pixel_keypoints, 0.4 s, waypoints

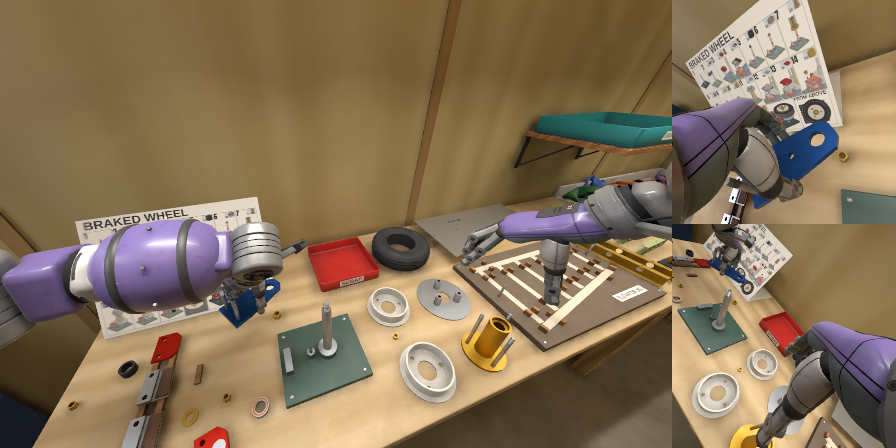R 274 84 362, 0 84 54, -69 -39 61, 96, tips 15 -12 123, 21 106 124, 4 106 125, -13 107 122. L -186 165 493, -1 85 52, 77 34 -54, 55, tips 14 -12 124, 24 -81 125, 6 -83 125, -10 -43 56. Base. Head 1 33. Camera 1372, 0 -84 -54

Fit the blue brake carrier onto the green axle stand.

R704479501t500500500i500500500m500500500r500500500 L446531294459625318452588347t501479497i499511499m500511498r500500500 B500500500 E501499
